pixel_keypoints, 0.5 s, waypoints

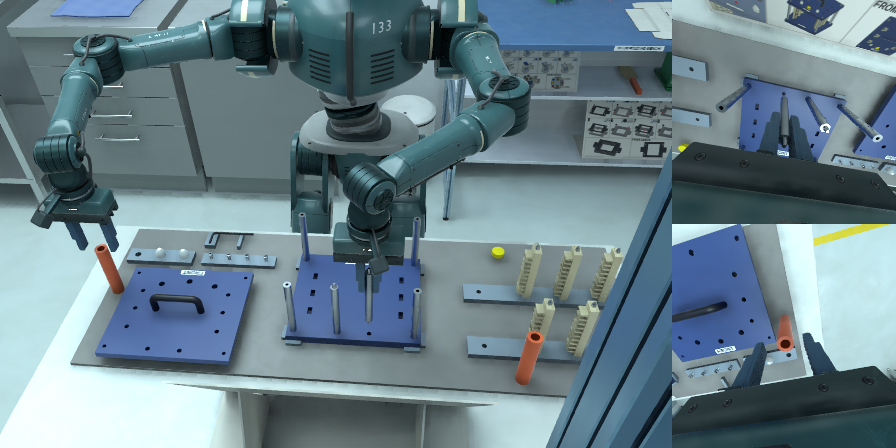R -456 37 1114, 4 74 67, -99 -4 11, 52. L 56 102 987, 4 74 67, -99 -5 10, 13. Base. Camera 901, -4 -74 -67

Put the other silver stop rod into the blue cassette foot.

R242455500280529500245526500 L533525513526598512538599513 B500500500
